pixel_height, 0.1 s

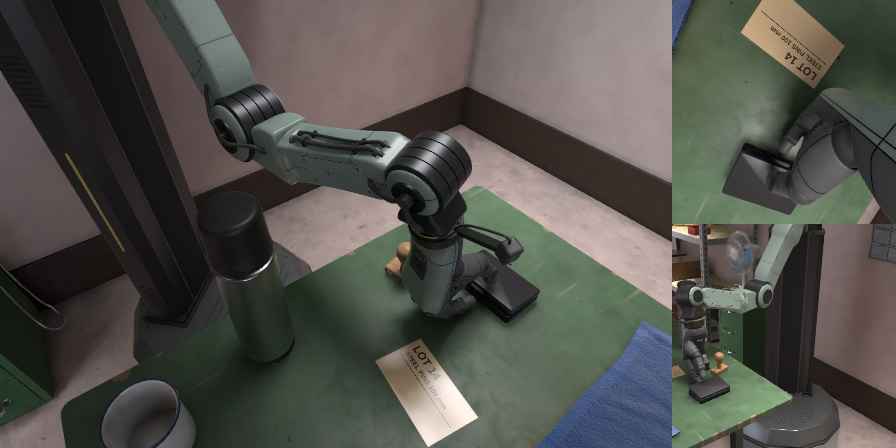R 181 512 383, 71 63 33, -58 78 -25, 16, tips 20 32 148, 20 80 150, 8 53 90, -13 48 80. Camera 550, -4 69 72, 100 6 0

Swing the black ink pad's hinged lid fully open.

R479286036501500500501t500500500i500500500m500500501r500500500
